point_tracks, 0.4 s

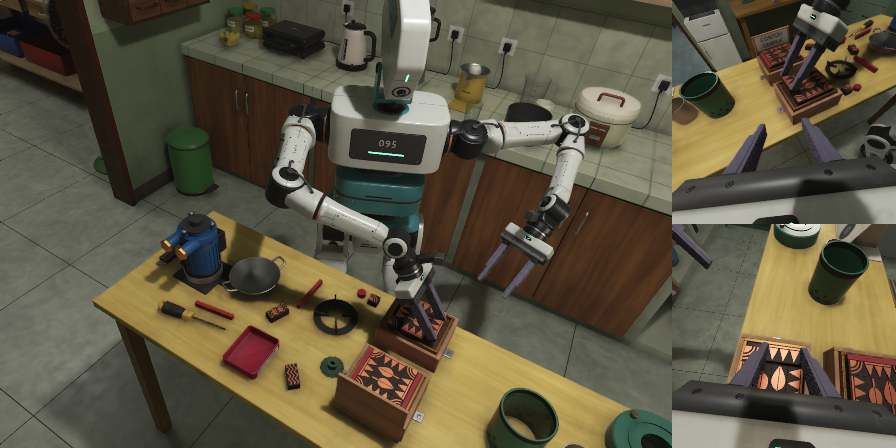R 257 261 1191, 43 84 33, -51 53 -68, 59. L 422 165 1239, -61 79 4, -65 -53 55, 66. Base. Camera 1056, 7 -76 -65
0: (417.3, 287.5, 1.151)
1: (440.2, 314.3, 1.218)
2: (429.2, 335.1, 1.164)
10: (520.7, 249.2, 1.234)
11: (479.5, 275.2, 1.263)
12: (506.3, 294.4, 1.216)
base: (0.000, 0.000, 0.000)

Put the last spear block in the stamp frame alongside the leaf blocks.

0: (414.7, 291.3, 1.163)
1: (437.2, 318.9, 1.225)
2: (427.6, 337.0, 1.178)
10: (520.6, 249.0, 1.234)
11: (479.5, 275.1, 1.263)
12: (506.2, 294.2, 1.216)
